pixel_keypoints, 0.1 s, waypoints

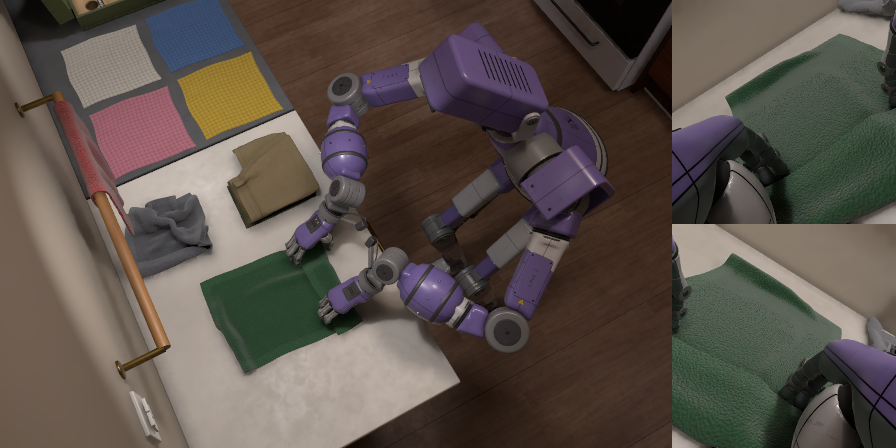R -59 78 1738, 0 52 85, -89 39 -24, 75, tips 15 2 124, 21 92 125, 4 92 125, -13 93 121. L 10 198 1679, -8 38 92, 89 -39 24, 76, tips 15 -2 124, 21 -92 125, 4 -92 125, -13 -93 122. Base. Camera 2415, 0 -44 -90

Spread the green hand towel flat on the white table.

R475508500488535498465550502t500516500i500483500m500483500r500481500 L507595500514608497492624502t500482500i500520500m500518500r500517500 B500500500
